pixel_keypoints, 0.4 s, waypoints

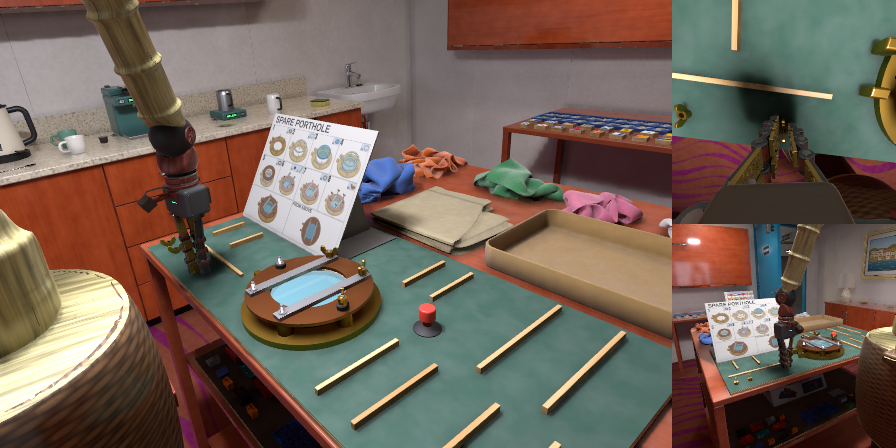R -290 85 979, 8 91 40, 74 22 -64, 14. Base. Camera 487, -8 -91 -40

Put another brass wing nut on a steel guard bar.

R370449385378534387384538395 B500500500
